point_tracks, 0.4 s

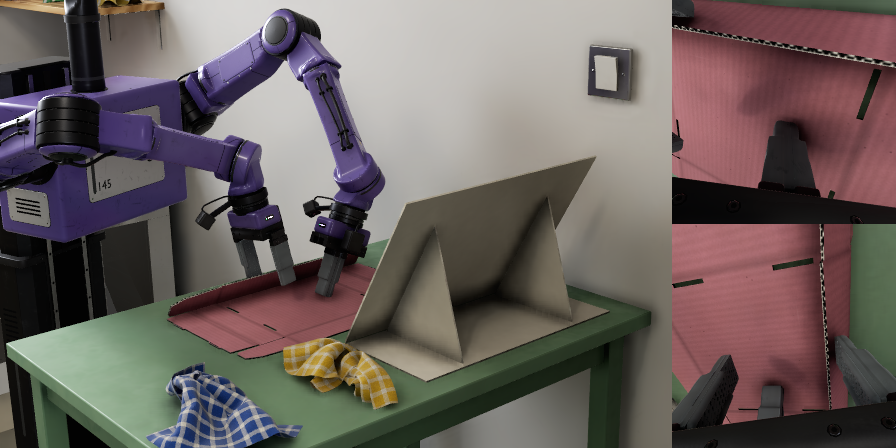R -116 88 1929, 25 94 24, -61 -4 79, 94. L -20 116 1965, -30 95 0, 74 23 64, 0. Base. Camera 685, -3 -96 -28
0: (250.8, 208.8, 1.900)
1: (287.7, 275.7, 1.884)
2: (250.9, 270.7, 1.974)
10: (343.7, 223.9, 1.965)
11: (327.8, 289.0, 1.971)
12: (319.5, 286.8, 1.958)
base: (0.000, 0.000, 0.000)

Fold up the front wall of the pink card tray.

0: (250.0, 203.7, 1.903)
1: (285.2, 271.5, 1.888)
2: (248.8, 265.1, 1.978)
10: (343.3, 230.0, 1.969)
11: (326.9, 294.7, 1.977)
12: (318.6, 292.6, 1.964)
